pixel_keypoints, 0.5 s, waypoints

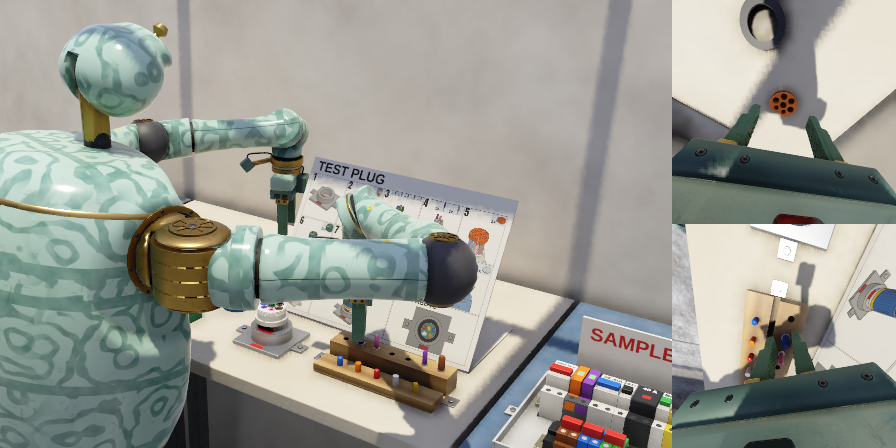R 38 177 1412, -2 93 36, 11 -36 93, 22. L -107 -2 1821, -3 93 38, 16 -37 92, 65. Base. Camera 748, 2 -93 -37

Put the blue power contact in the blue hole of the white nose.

R524563502521668502523650502 L450419500 B500500500
